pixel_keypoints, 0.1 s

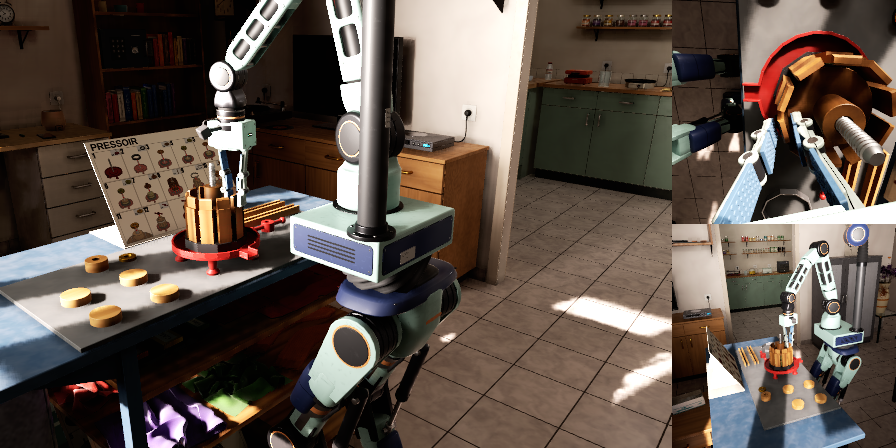R -240 -65 1341, -1 94 34, -92 -14 36, 22. Base. Camera 1363, 1 -94 -33

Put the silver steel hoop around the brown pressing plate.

R397380499 B500500500
